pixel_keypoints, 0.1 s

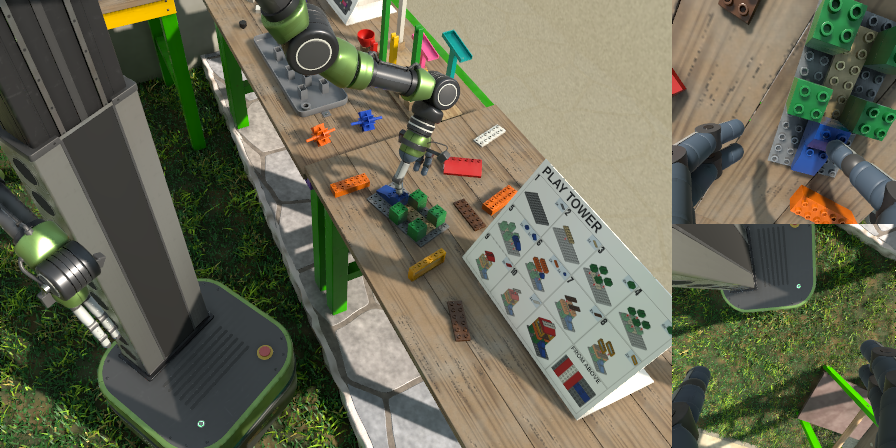R -487 179 1206, 0 62 79, 80 47 -37, 126, tips 0 -75 146, 12 74 147, -12 74 147. L 181 -110 1512, 0 63 78, -62 61 -49, 71, tips 0 46 144, 12 -43 146, -12 -43 146. Base. Camera 1942, 0 -62 -79

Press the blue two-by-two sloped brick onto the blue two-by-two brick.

R228587500i500500500m500500500 L575387510560454511579424508t500499501i500499500m500499500 B500500500
